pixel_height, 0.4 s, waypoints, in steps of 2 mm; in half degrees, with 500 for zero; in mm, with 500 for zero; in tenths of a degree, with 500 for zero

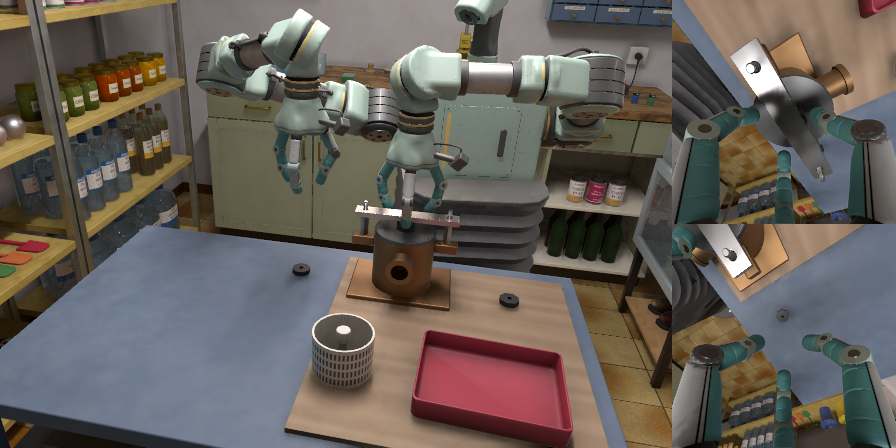R -51 363 913, 0 100 0, -95 0 -33, 49, tips 0 -33 146, 28 16 147, -28 16 147. L 140 408 887, 0 100 0, -19 0 -98, 64, tips 0 40 146, 34 -20 146, -35 -20 146. Base. Camera 1446, 1 44 90, 100 -3 0

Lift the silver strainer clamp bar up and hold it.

R301178541500500500501t500500500i500500500m500500500 L407210519500500500491t500495500i496502500m504502500 B500500500
